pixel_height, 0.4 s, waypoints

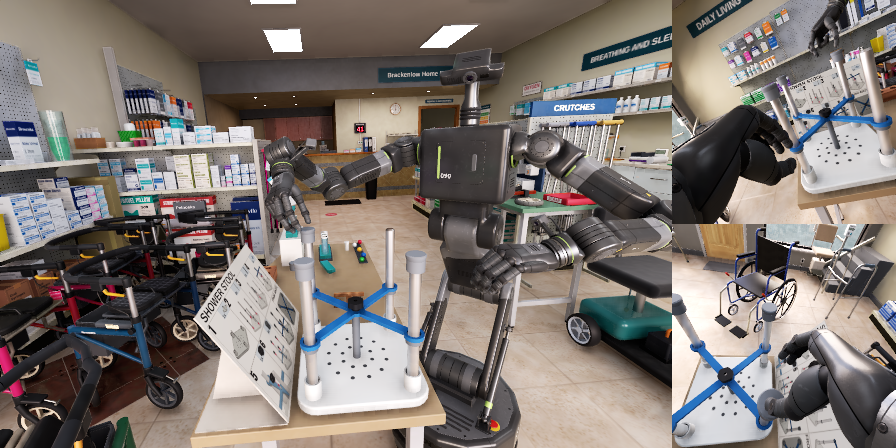R -96 191 728, 41 90 -14, -32 0 -95, 58, tips 15 10 125, 24 83 126, 7 83 125, -10 41 65, -21 39 59. L 299 305 587, -58 80 15, 81 54 24, 13, tips 15 -33 124, 21 -60 125, 4 -60 125, -12 -61 121, -28 -63 110. Base. Camera 552, -1 26 96, 100 4 0

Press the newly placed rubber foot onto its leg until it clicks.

R300231337500500500499t500501500i500500500m500499500r500500501l500500500 L481282248501499500501t500500500i500500500m500500500r500501501l500500500 B500500500
